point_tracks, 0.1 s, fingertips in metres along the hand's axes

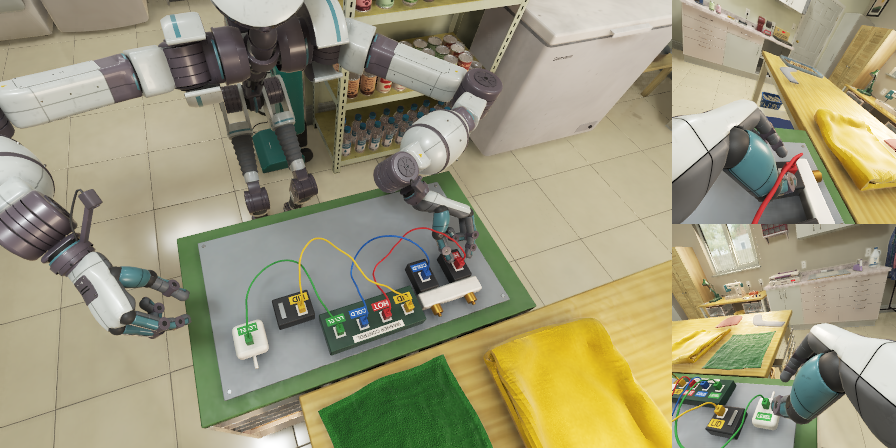R -280 148 641, 62 29 73, 26 80 -55, 13, tips 22 34 154, 23 82 155, 9 54 93. L 300 71 880, 20 98 10, -95 22 -23, 15, tips 21 -33 153, 23 -83 155, 8 -54 90. Base. Camera 840, 5 -53 -85
0: (104.9, 296.3, 0.553)
1: (177.8, 297.7, 0.650)
2: (178.2, 314.9, 0.631)
3 thumb: (0.022, 0.034, 0.154)
4 index: (0.023, 0.082, 0.155)
5 middle: (0.009, 0.054, 0.093)
10: (449.4, 203.8, 0.868)
11: (451.2, 253.5, 0.876)
12: (463.5, 250.2, 0.884)
13 thumb: (0.021, -0.033, 0.153)
14 index: (0.023, -0.083, 0.155)
15 middle: (0.008, -0.054, 0.090)
base: (0.000, 0.000, 0.000)

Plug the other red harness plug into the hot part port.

0: (104.8, 295.5, 0.554)
1: (177.7, 297.1, 0.650)
2: (178.1, 314.2, 0.632)
5 middle: (0.008, 0.054, 0.093)
10: (449.8, 185.7, 0.862)
11: (451.7, 235.8, 0.870)
12: (463.8, 232.7, 0.878)
13 thumb: (0.021, -0.034, 0.153)
15 middle: (0.008, -0.054, 0.092)
